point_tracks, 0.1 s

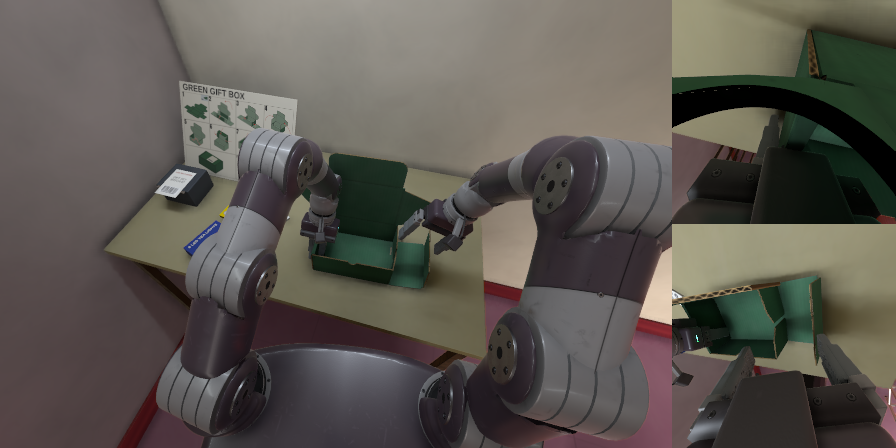R 209 41 683, -34 50 79, 91 37 16, 90. L -56 86 797, -15 80 58, 97 23 -7, 17. Base. Head 6 53. Camera 711, 0 -61 -80
0: (453.3, 213.8, 0.587)
1: (400.3, 231.3, 0.674)
2: (439.3, 247.6, 0.691)
10: (320.3, 219.4, 0.727)
11: (321.7, 254.7, 0.796)
12: (309.2, 251.7, 0.799)
base: (0.000, 0.000, 0.000)
head: (0.098, 0.921)

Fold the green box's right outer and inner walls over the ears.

0: (461.7, 223.2, 0.615)
1: (408.3, 237.8, 0.699)
2: (445.7, 254.4, 0.720)
10: (321.4, 221.4, 0.739)
11: (321.1, 257.5, 0.802)
12: (309.4, 254.5, 0.804)
